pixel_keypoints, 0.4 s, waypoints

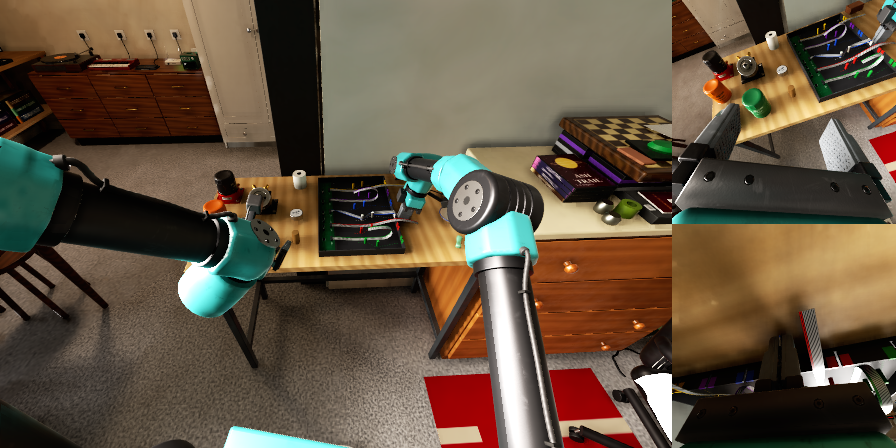R 232 -32 966, -20 69 70, -7 70 -71, 2. L -154 31 596, 10 -28 95, 89 46 4, 94. Camera 1505, 0 -72 -69

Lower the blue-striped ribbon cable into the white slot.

R579440494566480491567483498 L402555500
